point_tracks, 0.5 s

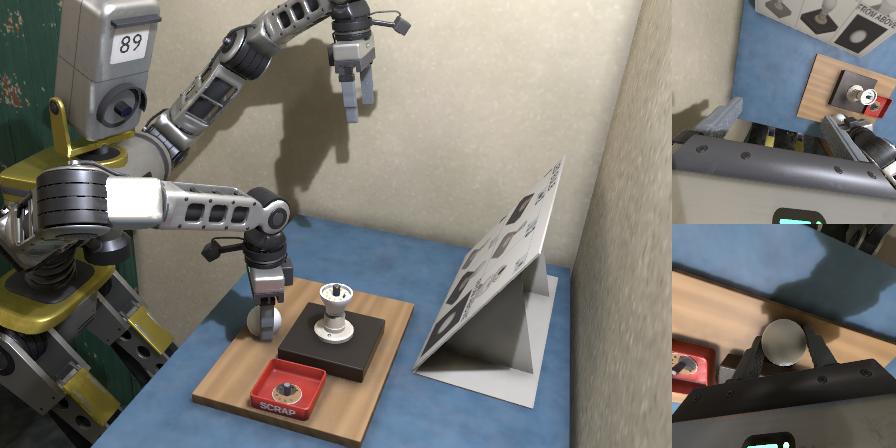R -121 165 1090, -6 89 46, -23 -46 86, 54. L 44 -212 1167, 11 90 42, -27 43 -86, 110. Base. Camera 688, 5 -89 -46
0: (263.6, 259.3, 1.035)
1: (266.2, 334.0, 1.058)
2: (260.2, 308.2, 1.122)
10: (352.5, 37.4, 1.117)
11: (350.5, 115.8, 1.111)
12: (367.4, 95.8, 1.223)
base: (0.000, 0.000, 0.000)

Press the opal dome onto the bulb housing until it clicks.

0: (265.1, 233.2, 1.012)
1: (267.1, 307.6, 1.041)
2: (262.0, 287.3, 1.093)
